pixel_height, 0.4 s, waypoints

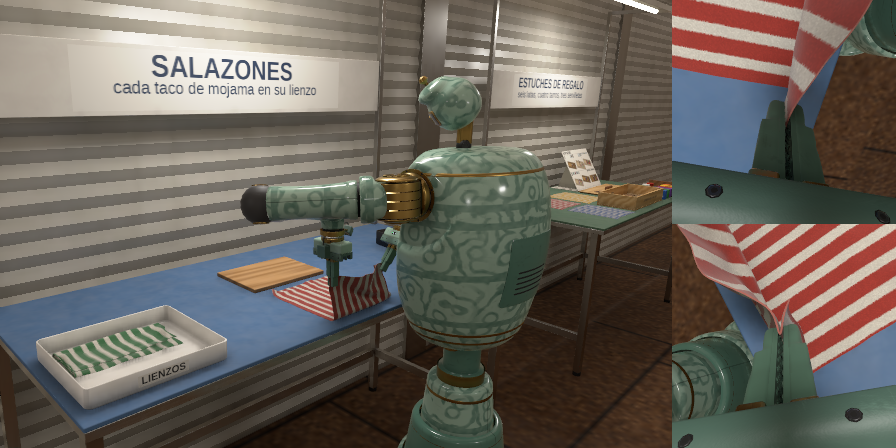R 158 535 1642, -46 83 -30, -45 7 89, 2. L 3 533 1491, 3 100 -3, 70 -4 -72, 2. Base. Camera 643, 1 24 97, 100 -2 0

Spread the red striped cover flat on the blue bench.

R376266103493522485498 L326281104493500493498 B500500500
